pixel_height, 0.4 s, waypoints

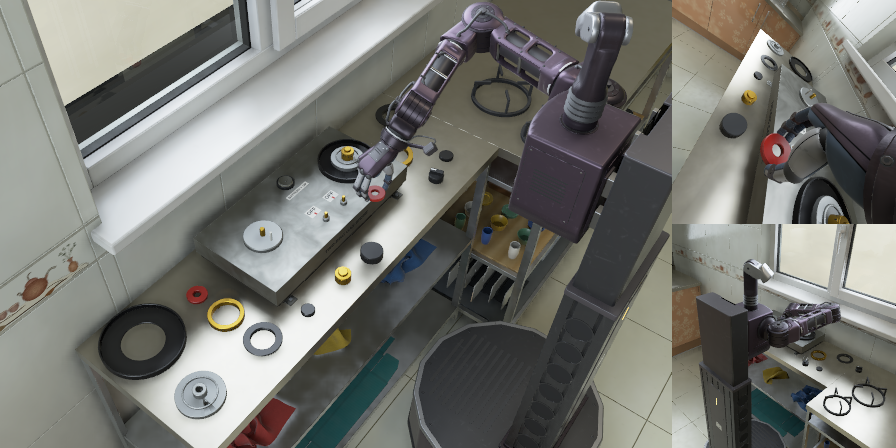R 88 1115 1114, 0 100 0, -85 0 -53, 39, tips 12 12 104, 20 64 105, 5 63 105, -8 34 50, -18 34 45. Base. Camera 1232, 0 74 67, 100 0 0

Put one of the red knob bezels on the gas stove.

R344186115500537500485t501507500i500496499m500496499r500500500l500500499 B500500500
